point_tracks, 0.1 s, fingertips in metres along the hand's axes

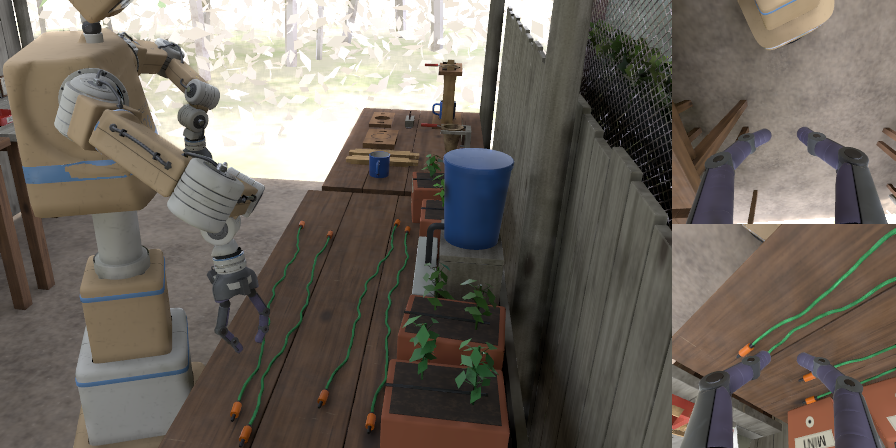R -170 226 1225, 18 96 23, 75 -29 60, 30, tips 0 -24 146, 0 23 147. L -409 -97 1895, -3 85 52, -99 -9 9, 29, tips 0 23 146, 0 -22 146. Base. Camera 809, 0 -91 -41
0: (233.7, 281.7, 1.197)
1: (236.6, 344.6, 1.210)
2: (257.9, 334.4, 1.239)
3 thumb: (0.000, -0.024, 0.146)
4 index: (0.000, 0.023, 0.147)
10: (195.4, 154.5, 1.833)
11: (190.7, 190.1, 1.898)
12: (206.7, 191.6, 1.893)
13 thumb: (0.000, 0.023, 0.146)
14 index: (0.000, -0.022, 0.146)
base: (0.000, 0.000, 0.000)

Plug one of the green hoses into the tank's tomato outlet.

0: (232.9, 285.3, 1.202)
1: (229.7, 348.5, 1.211)
2: (254.4, 341.8, 1.232)
3 thumb: (0.000, -0.023, 0.146)
4 index: (0.000, 0.023, 0.146)
10: (192.2, 160.1, 1.849)
11: (186.4, 194.4, 1.916)
12: (203.1, 193.6, 1.926)
13 thumb: (0.000, 0.024, 0.146)
14 index: (0.000, -0.023, 0.146)
